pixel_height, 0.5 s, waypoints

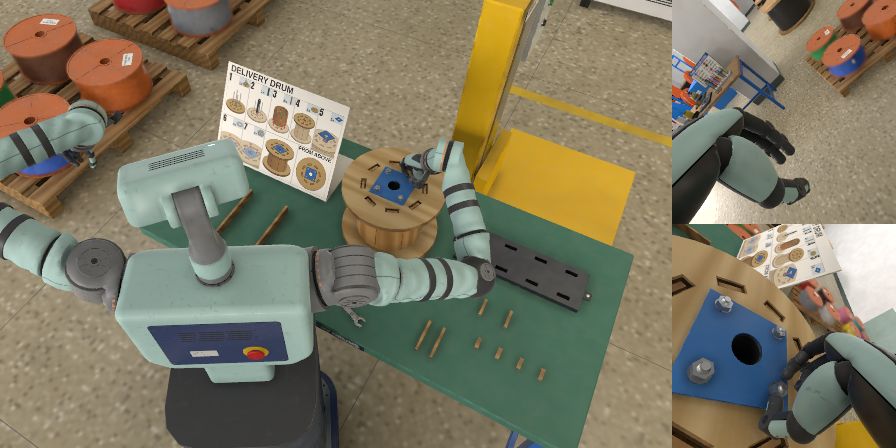R 185 1095 908, 0 100 0, -53 0 85, 11, tips 14 22 90, 15 56 92, 6 37 60. L -612 941 844, 0 100 0, 93 0 -38, 27, tips 13 -20 104, 18 -59 105, 3 -59 105. Base. Camera 1289, -1 82 57, 100 1 0

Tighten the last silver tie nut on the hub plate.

R410180193500380500501t500500500i500500500m500500502 L085161348500500500501t500500500m500501500 B500500500
